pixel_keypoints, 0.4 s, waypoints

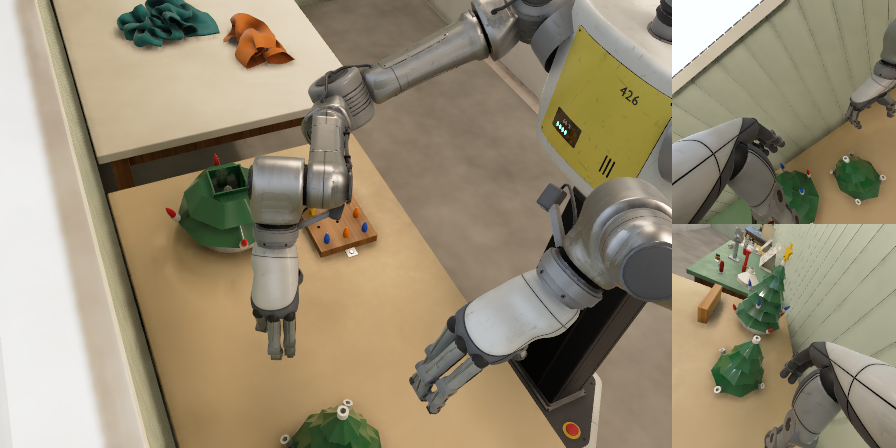R -75 155 978, 0 61 79, -8 79 -61, 73, tips 11 6 134, 25 96 135, 7 95 135, -11 44 71. L 149 155 700, -5 66 75, 91 -28 31, 104, tips 9 10 133, 25 -112 135, 6 -113 135, -11 -113 131. Base. Camera 1059, 6 -66 -75

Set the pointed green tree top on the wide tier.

R514700438498728437516809431t500500500i500500500m500500500r500500500 L659615500 B500500500
